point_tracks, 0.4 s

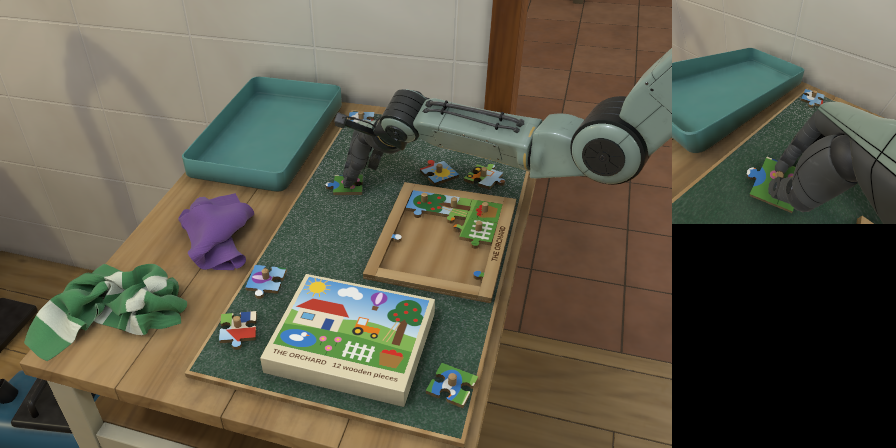R 27 -98 1423, -35 72 60, 7 -62 78, 1, tips 19 40 149, 22 68 151, 8 52 89, -13 48 79. Camera 1674, -6 -78 -62
0: (371.3, 125.7, 1.351)
1: (348.2, 176.8, 1.415)
2: (348.7, 171.0, 1.431)
3: (0.019, 0.040, 0.149)
4: (0.022, 0.068, 0.151)
5: (0.008, 0.052, 0.089)
6: (-0.013, 0.048, 0.079)

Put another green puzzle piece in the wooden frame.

0: (371.2, 124.5, 1.349)
1: (348.1, 175.7, 1.413)
2: (348.6, 170.0, 1.429)
3: (0.020, 0.052, 0.145)
4: (0.024, 0.057, 0.147)
5: (0.008, 0.052, 0.082)
6: (-0.013, 0.048, 0.074)
